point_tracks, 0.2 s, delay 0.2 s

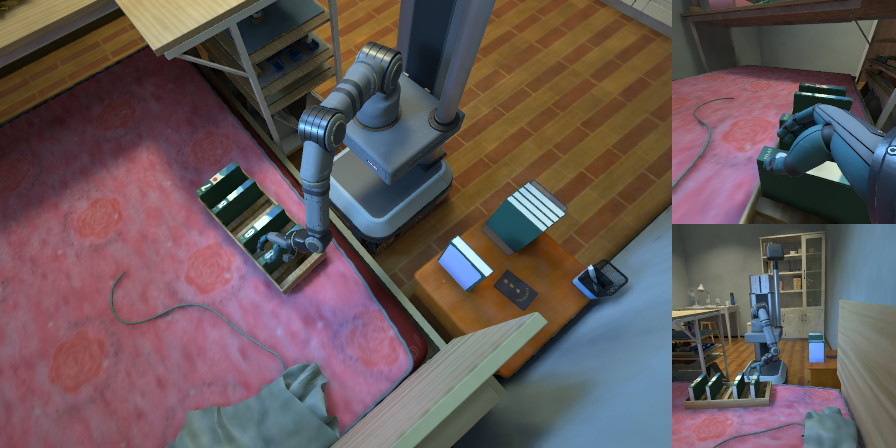R -220 95 1041, -52 68 52, -64 -71 28, 33, tips 13 17 105, 18 62 105, 3 62 106. Base. Camera 1135, -8 -39 -92
0: (281.1, 227.8, 0.978)
1: (269.5, 259.8, 1.033)
2: (259.5, 247.3, 1.048)
3: (0.013, 0.017, 0.105)
4: (0.018, 0.062, 0.105)
5: (0.003, 0.062, 0.106)
base: (0.000, 0.000, 0.000)

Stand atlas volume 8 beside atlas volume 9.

0: (279.3, 233.3, 0.994)
1: (268.1, 264.7, 1.049)
2: (258.0, 251.9, 1.064)
3: (0.013, 0.016, 0.105)
4: (0.018, 0.063, 0.105)
5: (0.004, 0.063, 0.106)
